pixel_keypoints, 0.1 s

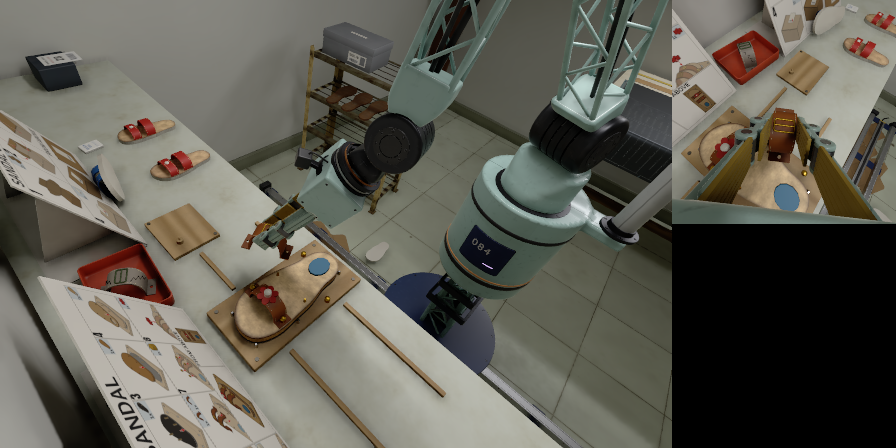R -135 14 715, -67 41 62, 22 -68 70, 39. Camera 693, 15 -68 -72

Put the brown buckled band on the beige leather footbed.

R479486458437532477448507468
